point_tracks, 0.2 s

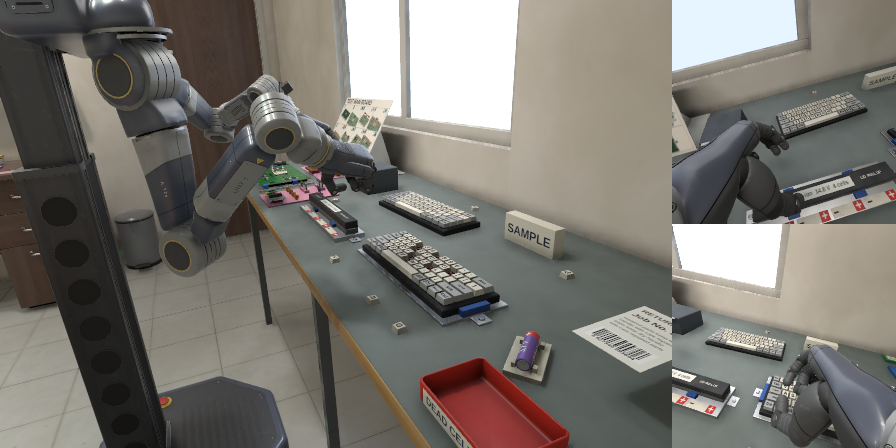R 28 -65 795, 8 63 77, 92 -34 18, 5, tips 17 32 106, 18 62 108, 6 43 74, -10 40 66, -22 39 60. L -31 -170 1106, 24 97 -7, -90 20 -39, 62, tips 15 -8 124, 23 -85 125, 6 -85 125, -10 -40 66, -21 -39 60. Base. Camera 363, -8 -94 -34
0: (346.1, 139.5, 0.702)
1: (343.8, 190.9, 0.793)
2: (355.9, 186.7, 0.798)
3: (0.017, 0.032, 0.106)
4: (0.018, 0.062, 0.108)
5: (0.006, 0.043, 0.074)
6: (-0.010, 0.040, 0.066)
7: (-0.022, 0.039, 0.060)
10: (312.5, 115.9, 1.114)
11: (309.0, 161.1, 1.090)
12: (337.1, 156.8, 1.122)
13: (0.015, -0.008, 0.124)
14: (0.023, -0.085, 0.125)
15: (0.006, -0.085, 0.125)
16: (-0.010, -0.040, 0.066)
17: (-0.021, -0.039, 0.060)
base: (0.000, 0.000, 0.000)

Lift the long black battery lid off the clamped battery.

0: (354.5, 141.0, 0.713)
1: (349.0, 194.2, 0.798)
2: (360.2, 189.3, 0.806)
4: (0.017, 0.062, 0.108)
5: (0.006, 0.044, 0.074)
7: (-0.021, 0.039, 0.060)
10: (315.5, 126.9, 1.089)
11: (310.7, 173.5, 1.067)
12: (340.1, 168.9, 1.094)
16: (-0.010, -0.040, 0.065)
